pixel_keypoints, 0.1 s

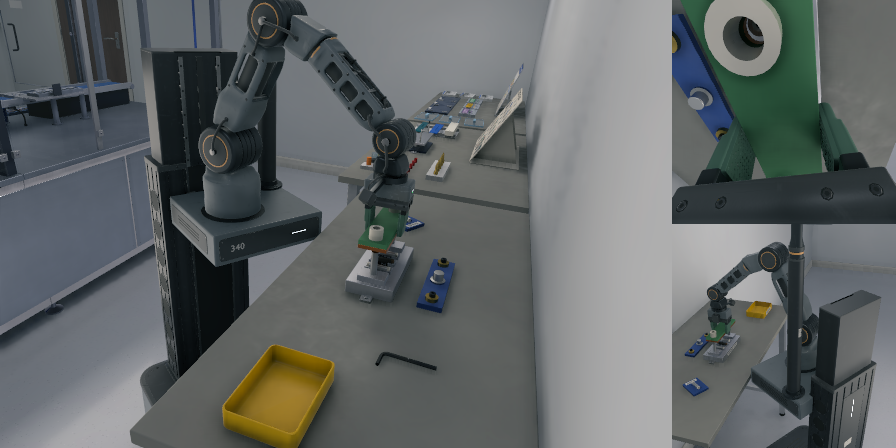R 105 3 989, -5 91 41, -94 -19 30, 58. Base. Camera 520, 6 -91 -41

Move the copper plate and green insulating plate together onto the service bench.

R545411502555497503524489500 B500500500
